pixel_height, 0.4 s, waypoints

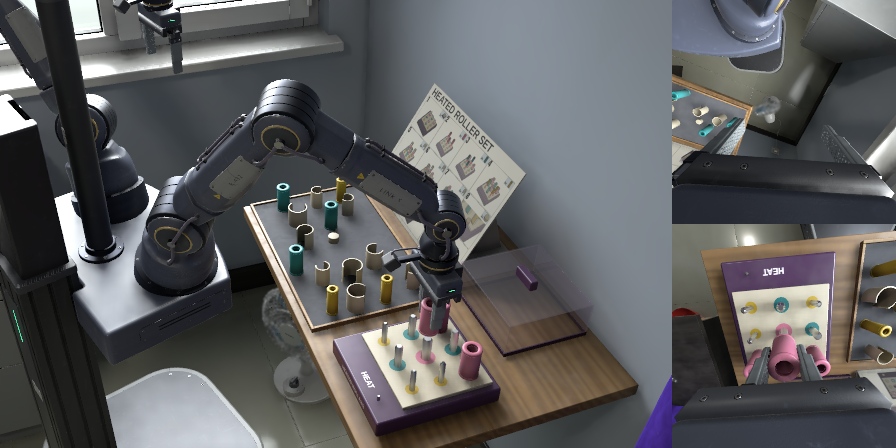R 191 1006 1062, 0 100 0, -35 0 93, 35. L -368 791 1654, 0 100 0, -62 0 78, 110. Base. Camera 1161, 1 60 80, 100 -2 0

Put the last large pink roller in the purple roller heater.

R428327123500500500490 L163057370500500500500 B500500500
